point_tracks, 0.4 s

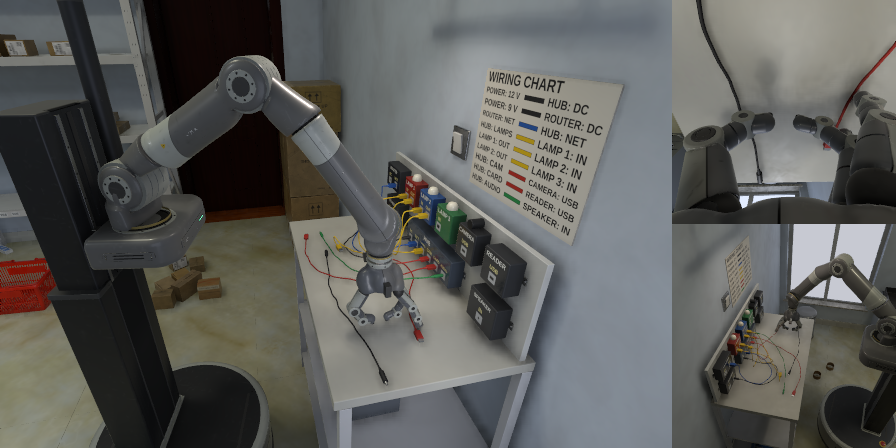R 111 246 948, 5 89 46, 97 -14 17, 22, tips 0 -24 158, 30 98 175, 0 22 160, -30 95 177. Camera 671, -1 -89 -45
0: (378.5, 280.5, 0.893)
1: (370.5, 320.3, 0.945)
2: (386.1, 317.2, 0.952)
3: (0.000, -0.024, 0.158)
4: (0.030, 0.098, 0.175)
5: (0.000, 0.022, 0.160)
6: (-0.030, 0.095, 0.177)

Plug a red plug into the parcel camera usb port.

0: (385.3, 265.4, 0.883)
1: (378.2, 309.3, 0.923)
2: (394.2, 306.0, 0.932)
4: (0.030, 0.094, 0.176)
6: (-0.030, 0.094, 0.177)
